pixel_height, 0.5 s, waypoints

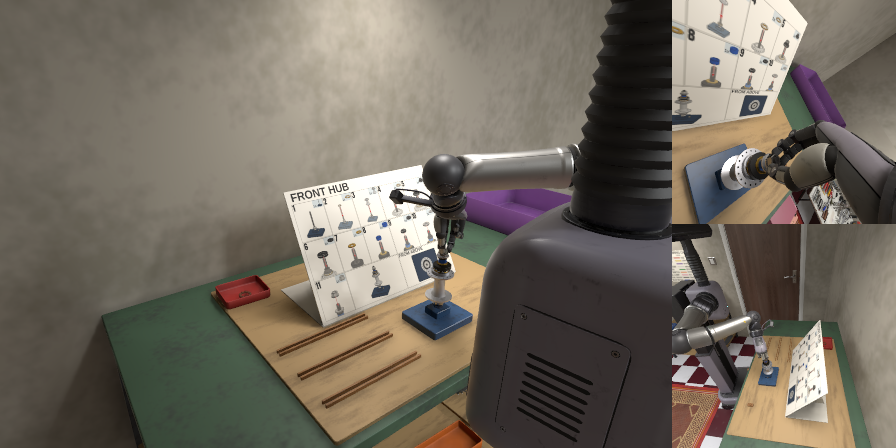R 217 365 781, -1 100 -1, 52 1 86, 7, tips 13 29 104, 20 51 105, 5 48 104, -8 36 47. Base. Camera 549, 0 37 93, 100 1 0

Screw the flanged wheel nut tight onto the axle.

R443247186501537498493t504511496i498492497m500497499r500500500 B500500500
